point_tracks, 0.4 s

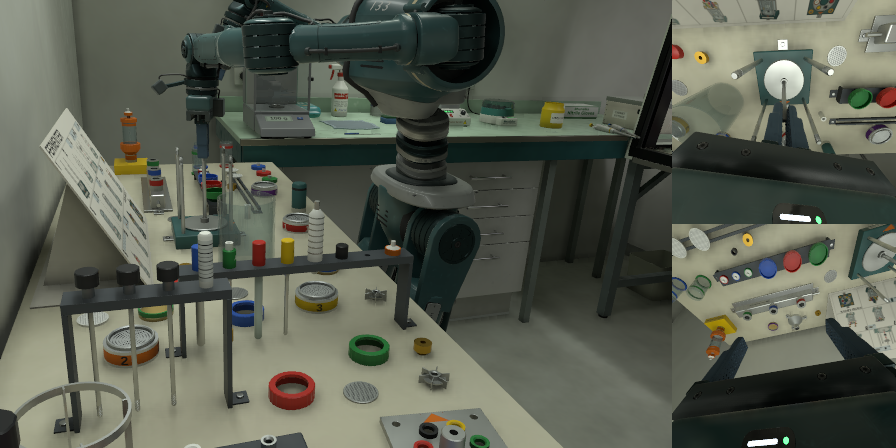R -309 -390 1479, -41 90 17, 32 31 -89, 110. L -282 -153 1217, -5 95 32, -6 -32 95, 7. Base. Camera 449, 5 -95 -32
0: (233.0, 27.7, 1.458)
1: (212.0, 70.1, 1.537)
2: (218.7, 74.1, 1.420)
10: (200.8, 93.3, 1.179)
11: (203.2, 149.6, 1.230)
12: (201.3, 152.1, 1.204)
base: (0.000, 0.000, 0.000)

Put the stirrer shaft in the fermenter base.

0: (233.0, 27.7, 1.458)
1: (212.0, 70.1, 1.537)
2: (218.8, 74.0, 1.421)
10: (200.9, 97.9, 1.182)
11: (203.0, 154.1, 1.230)
12: (201.6, 156.2, 1.210)
